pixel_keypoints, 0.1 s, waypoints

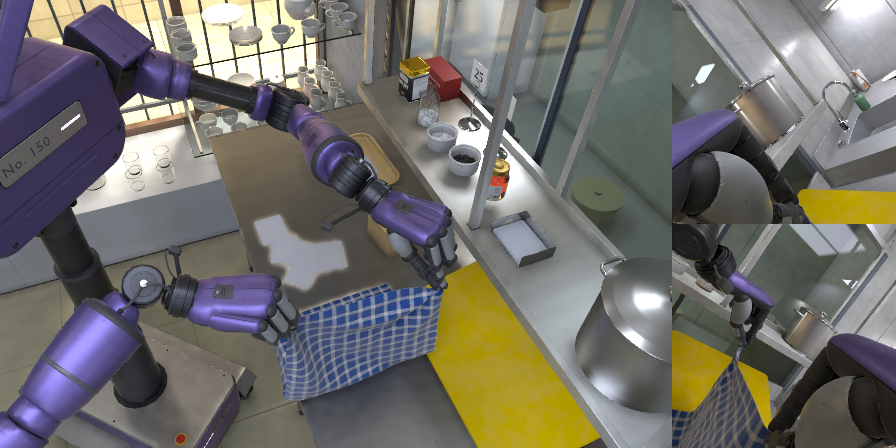R -106 231 1283, 51 58 64, 86 -32 -39, 0, tips 26 61 218, 30 83 218, 11 79 110, -18 75 98, -39 74 89. L 252 137 1375, 45 80 39, -66 1 75, 0, tips 28 -65 219, 29 -88 219, 11 -79 109, -18 -75 97, -39 -73 89. Camera 1476, -1 -69 -73

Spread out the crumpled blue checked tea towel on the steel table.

R426637503453675502460673502t501515496i501493497m500500500r500501500l501500500 L585547503602604502609604503t500482495i501511496m500501501r500499499l501500501
